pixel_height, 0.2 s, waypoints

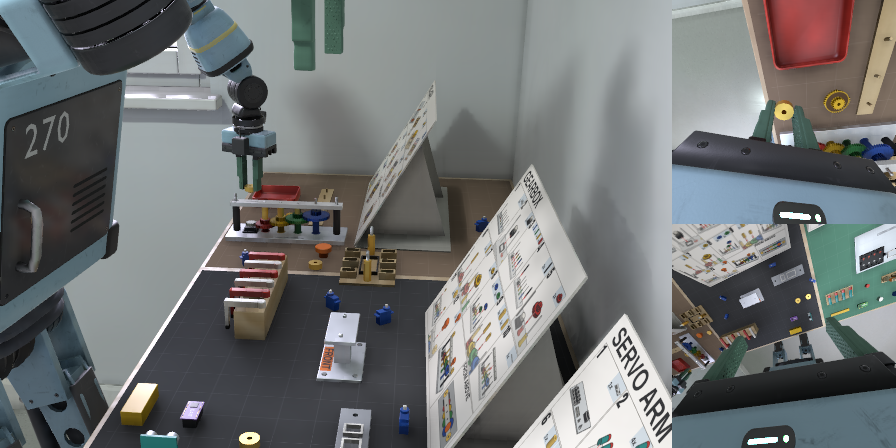R -16 121 857, 0 100 0, -24 0 -97, 110. L -187 528 1669, -1 100 0, 90 1 -44, 25. Base. Camera 600, 0 35 94, 100 0 0

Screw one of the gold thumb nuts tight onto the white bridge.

R319049478 L246172107500482500489
